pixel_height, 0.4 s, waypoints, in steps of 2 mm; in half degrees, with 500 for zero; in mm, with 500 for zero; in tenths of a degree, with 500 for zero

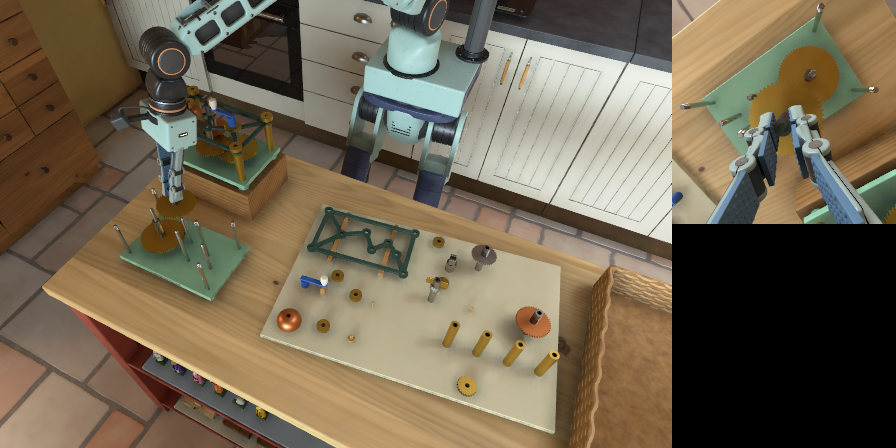R -323 681 645, -17 97 -17, -70 0 72, 14. Base. Camera 1703, 1 77 63, 100 -1 0

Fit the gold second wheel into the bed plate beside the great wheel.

R172190508501501500486 B500500500
